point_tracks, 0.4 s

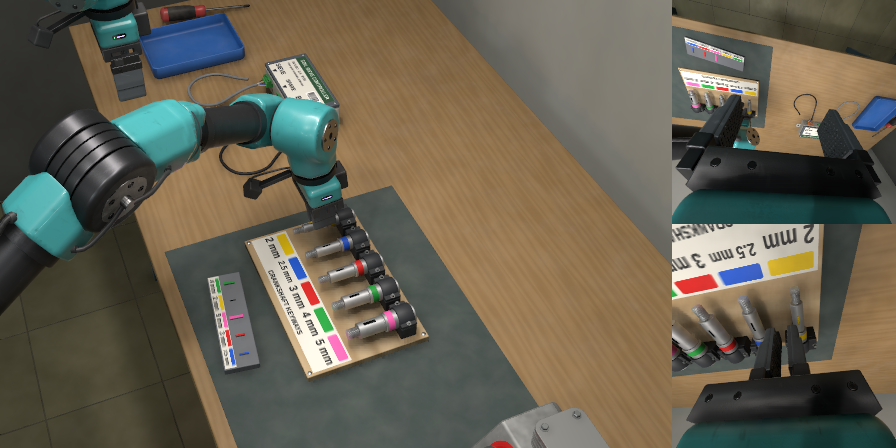R -24 -14 1444, 10 67 74, -38 -66 65, 12. L -307 -222 1269, 1 70 72, -38 -66 65, 94. Camera 1091, -1 -70 -72
0: (311.7, 161.9, 1.355)
1: (324.2, 220.9, 1.433)
2: (317.0, 208.1, 1.454)
10: (105.9, -4.3, 1.183)
11: (113.5, 48.0, 1.306)
12: (131.1, 91.4, 1.232)

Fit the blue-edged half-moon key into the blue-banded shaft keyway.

0: (316.0, 184.1, 1.308)
1: (328.5, 243.8, 1.386)
2: (321.0, 230.3, 1.407)
10: (105.8, -4.3, 1.182)
11: (113.5, 48.0, 1.305)
12: (131.1, 91.5, 1.232)
